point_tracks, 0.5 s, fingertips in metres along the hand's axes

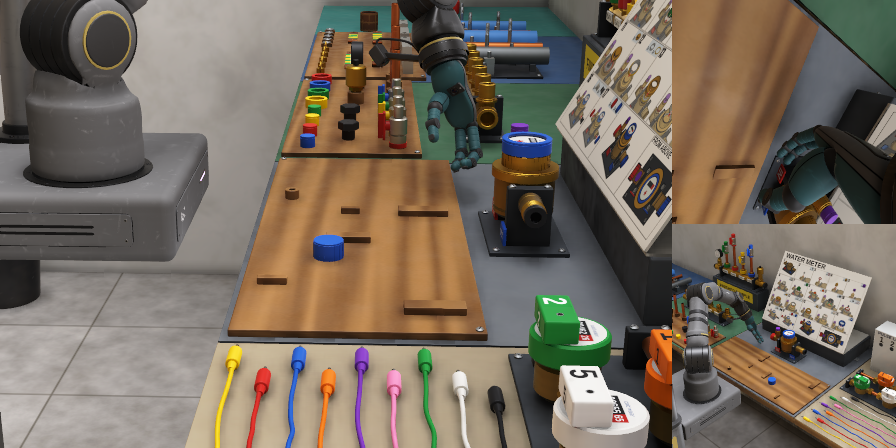R 141 -95 1413, -20 74 -65, 64 60 48, 43, tips 13 12 105, 20 67 105, 6 67 105. Base. Camera 1264, 0 -95 -32
0: (459.2, 85.3, 1.491)
1: (431.8, 131.9, 1.398)
2: (461.2, 163.2, 1.428)
3 thumb: (0.013, 0.012, 0.105)
4 index: (0.020, 0.067, 0.105)
5 middle: (0.006, 0.067, 0.105)
base: (0.000, 0.000, 0.000)

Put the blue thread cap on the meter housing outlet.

0: (431.5, 85.2, 1.365)
1: (384.0, 161.3, 1.314)
2: (417.3, 184.9, 1.352)
5 middle: (0.006, 0.068, 0.106)
